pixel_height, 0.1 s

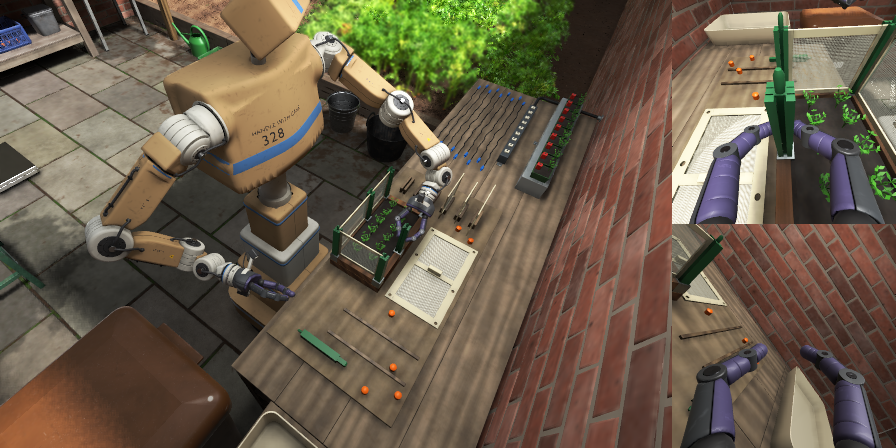R -96 838 406, 94 0 -35, -22 -78 -58, 38, tips 0 -28 146, 0 27 147. L 265 916 666, -49 51 -71, -82 0 57, 15, tips 0 15 145, 0 -16 146. Base. Camera 1073, 3 79 61, 100 -4 0

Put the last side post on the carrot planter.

R286296231503501501501t500500500i500500500 L403235156500500500485t500486494i500521491 B500500500
